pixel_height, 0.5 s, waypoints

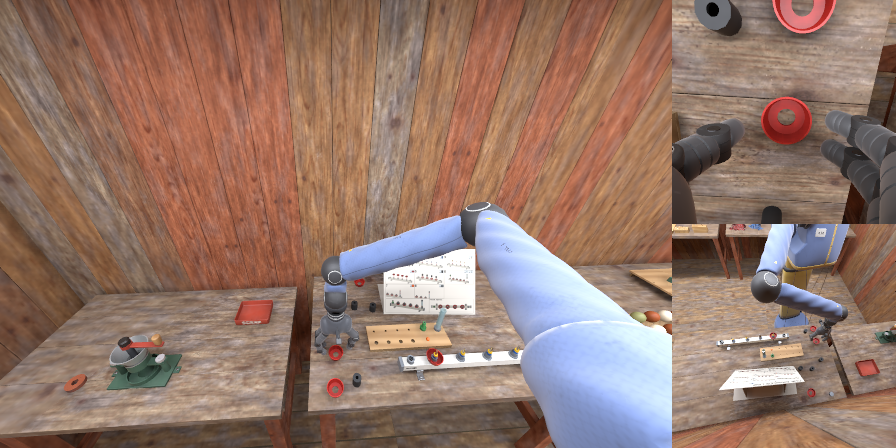R 0 823 508, 1 100 0, -100 1 -5, 74, tips 0 -49 177, 15 48 178, -15 48 178. Base. Camera 881, 0 50 87, 100 0 0

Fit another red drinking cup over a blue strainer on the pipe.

R335349030500500500485t500508500i500492500m500492500 B500500500
